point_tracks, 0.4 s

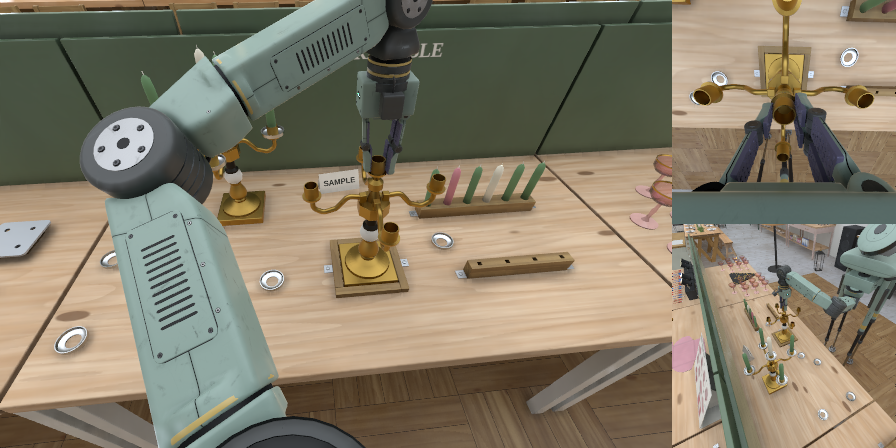R 77 -116 558, 0 71 70, 99 -8 9, 27. Base. Camera 1354, 0 -71 -70
0: (384.8, 92.9, 0.474)
1: (364.7, 160.2, 0.556)
2: (389.8, 158.5, 0.560)
base: (0.000, 0.000, 0.000)

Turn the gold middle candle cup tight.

0: (384.6, 92.6, 0.475)
1: (373.2, 156.7, 0.565)
2: (381.1, 161.3, 0.554)
